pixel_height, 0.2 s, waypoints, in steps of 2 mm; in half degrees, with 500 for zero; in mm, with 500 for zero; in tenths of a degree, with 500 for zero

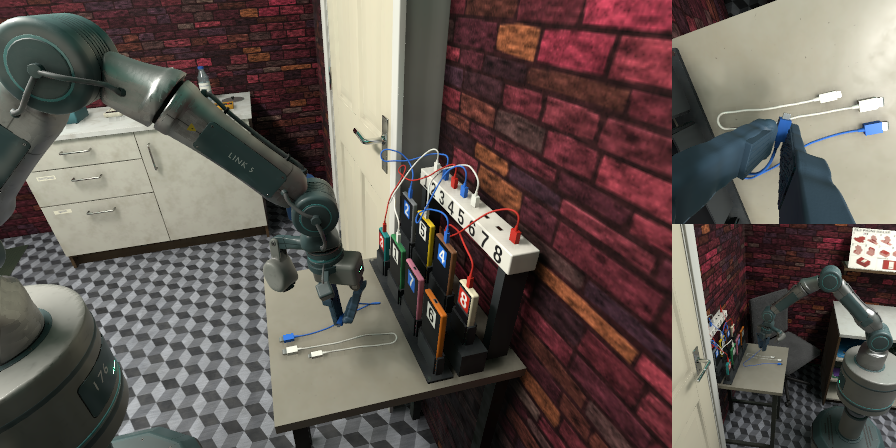R -23 540 539, 12 99 1, -94 11 33, 9. Base. Camera 1360, -3 52 85, 100 6 0

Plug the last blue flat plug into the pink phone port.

R345300425501490459491 B500500500
